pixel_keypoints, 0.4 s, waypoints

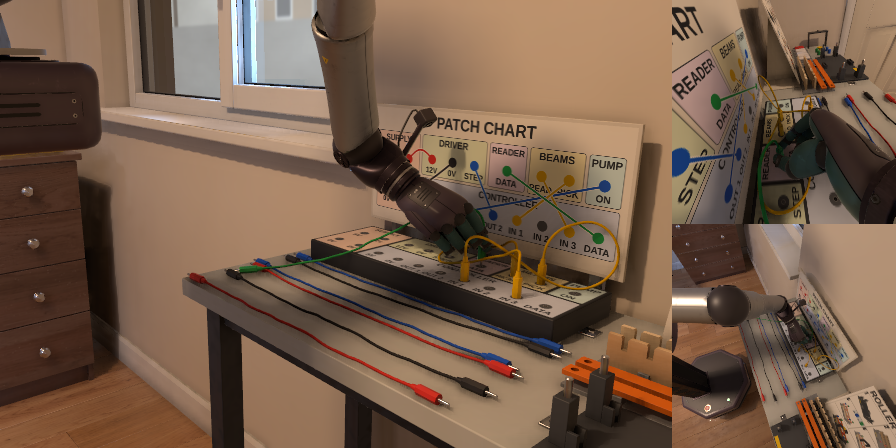R 214 30 950, 63 66 41, 37 22 -90, 0, tips 15 36 124, 16 58 125, 7 44 67, -10 42 60, -22 41 54. Base. Camera 332, 1 -97 -25

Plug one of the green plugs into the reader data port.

R595463507636541504642545509t503523490i504478490m500500497r499501497l500501498
